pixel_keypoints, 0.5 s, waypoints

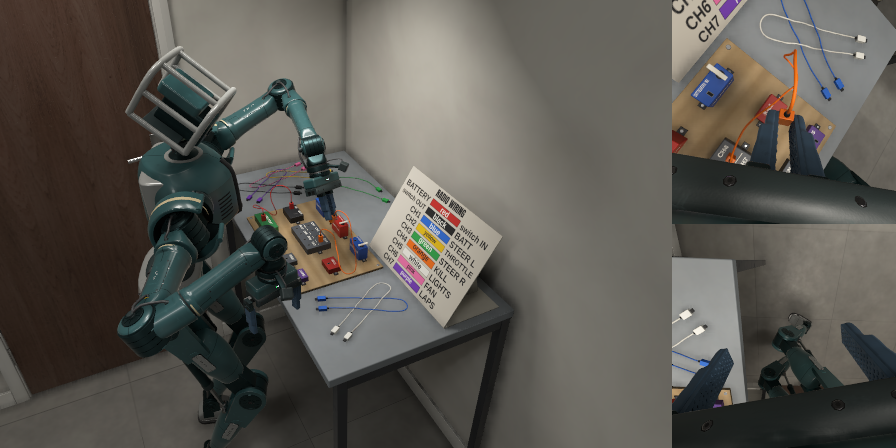R -140 210 1284, 0 82 57, -76 37 -54, 110. L -16 -26 1652, 25 96 15, -64 28 -72, 13. Base. Camera 1109, -1 -82 -57

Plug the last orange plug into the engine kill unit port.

R435575500461615500415654500 L481479545489536532495533522 B499500500
